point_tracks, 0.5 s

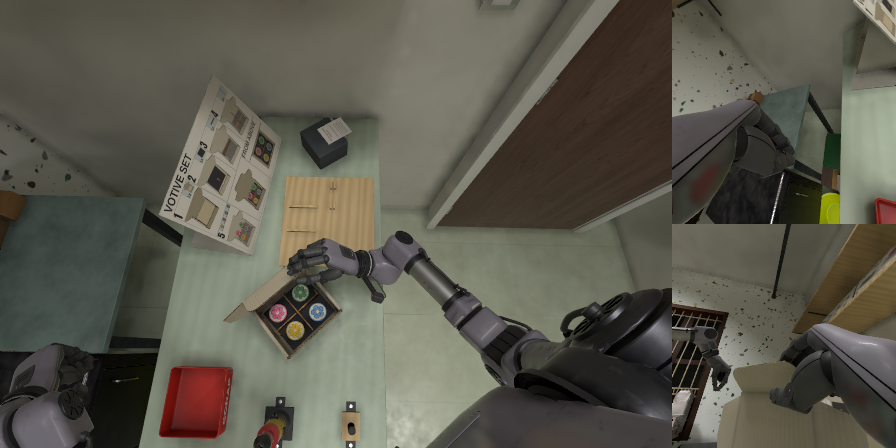R -85 112 709, -93 36 7, -30 -65 -69, 27, tips 15 26 124, 23 70 125, 5 68 125, -11 41 65, -27 38 59. L -504 280 644, 1 36 93, 60 74 -29, 0, tips 15 -41 124, 21 -51 125, 5 -49 125, -12 -41 60, -27 -38 54. Base. Camera 930, 0 -36 -93
0: (347.2, 255.0, 0.700)
1: (300.5, 279.5, 0.725)
2: (292.3, 267.9, 0.693)
3: (0.015, 0.026, 0.124)
4: (0.023, 0.070, 0.125)
5: (0.005, 0.068, 0.125)
6: (-0.011, 0.041, 0.065)
7: (-0.027, 0.038, 0.059)
10: (30.9, 365.6, 0.532)
11: (86.0, 366.7, 0.641)
12: (82.2, 358.0, 0.646)
13: (0.015, -0.041, 0.124)
14: (0.021, -0.051, 0.125)
15: (0.005, -0.049, 0.125)
16: (-0.012, -0.041, 0.060)
17: (-0.027, -0.038, 0.054)
base: (0.000, 0.000, 0.000)

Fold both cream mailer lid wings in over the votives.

0: (369.6, 241.4, 0.689)
1: (323.6, 269.7, 0.715)
2: (315.7, 258.2, 0.691)
3: (0.015, 0.030, 0.124)
4: (0.022, 0.064, 0.125)
5: (0.005, 0.064, 0.125)
6: (-0.011, 0.040, 0.066)
10: (90.9, 355.8, 0.583)
11: (154.7, 348.2, 0.685)
12: (151.0, 340.8, 0.693)
13: (0.016, -0.045, 0.123)
14: (0.021, -0.049, 0.125)
15: (0.005, -0.048, 0.125)
17: (-0.027, -0.038, 0.055)
